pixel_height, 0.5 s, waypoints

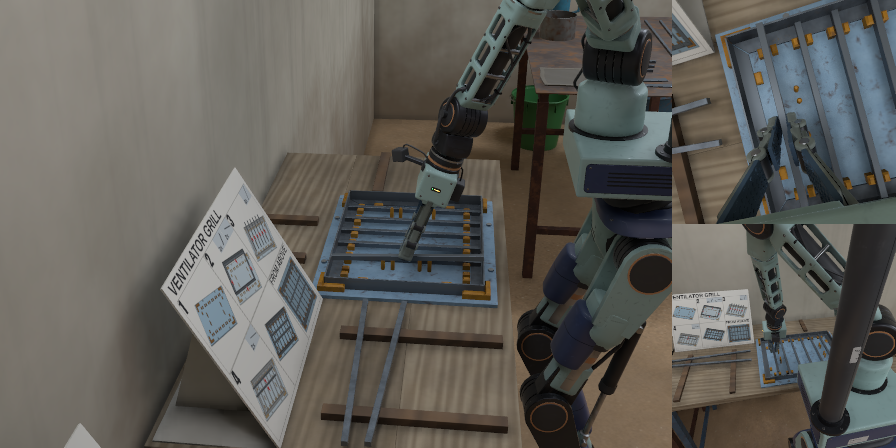R 126 795 1492, -32 95 4, 14 0 99, 9. Base. Camera 860, -1 45 90, 100 2 0

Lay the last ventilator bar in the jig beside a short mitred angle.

R406255046500500500491 B500500500
